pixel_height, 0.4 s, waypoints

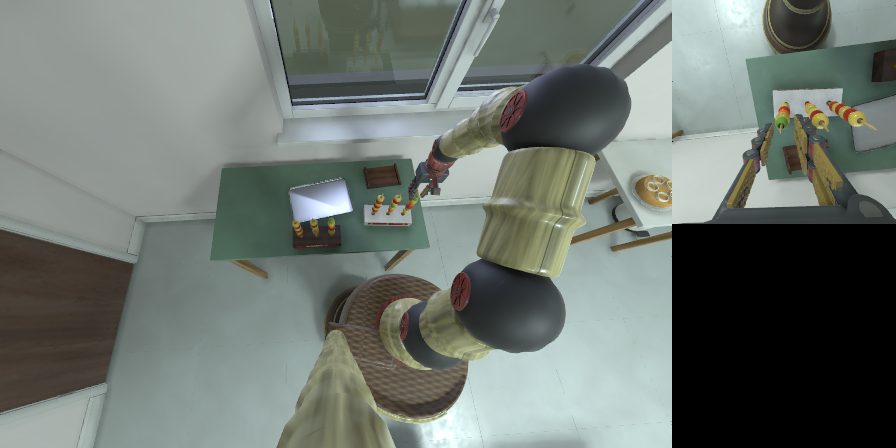R 321 837 450, 0 100 1, -100 0 1, 34. Base. Camera 1083, 0 93 36, 100 0 0

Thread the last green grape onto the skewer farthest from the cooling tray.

R415192248500500500500 B500500500
